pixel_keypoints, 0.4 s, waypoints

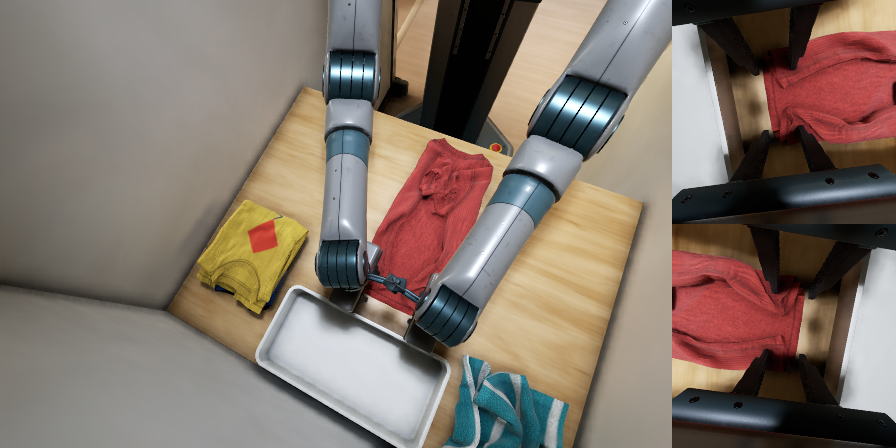R 71 135 792, 24 28 93, -44 88 -15, 52. L 179 184 761, 9 21 97, 44 -89 15, 51. Camera 812, -12 -32 -94

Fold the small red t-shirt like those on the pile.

R522576505537570502527602508 L591628505587606502577640507
